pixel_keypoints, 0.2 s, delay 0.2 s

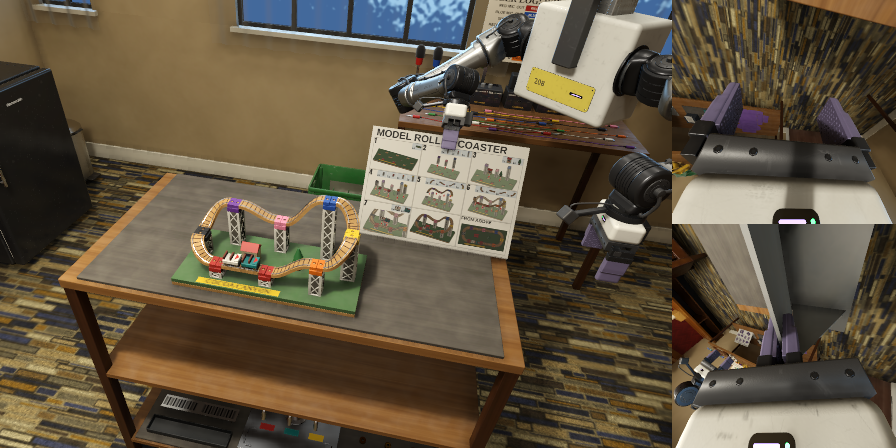R 306 -214 1234, -16 98 11, 15 -8 98, 3. L 510 65 875, -6 81 58, 19 -56 80, 94. Base. Camera 782, 6 -81 -58

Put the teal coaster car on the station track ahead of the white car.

R618314497610380502609381495 L788471500 B500500500
